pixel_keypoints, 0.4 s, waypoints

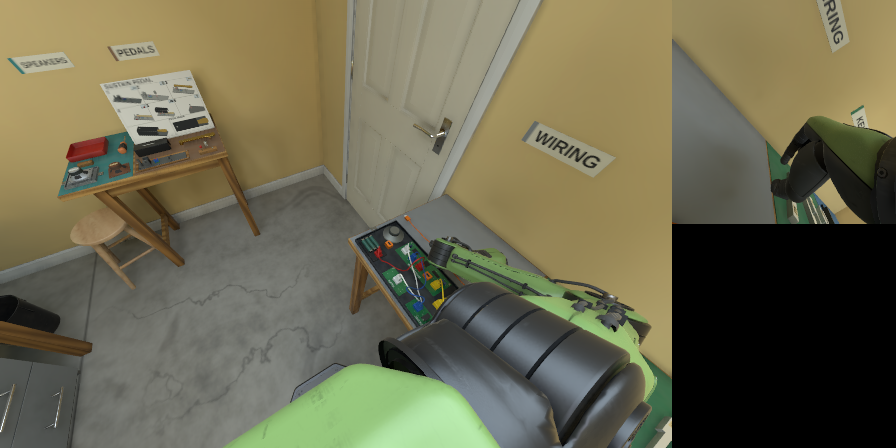R 480 154 688, 54 70 48, 84 -51 -19, 14, tips 15 26 124, 15 67 125, 7 43 74, -10 40 66. Base. Head -29 52. Camera 706, 0 -62 -78

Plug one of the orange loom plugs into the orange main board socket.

R631557537644609477649602493t500500500i500500500m500500500r500500500 B500500500
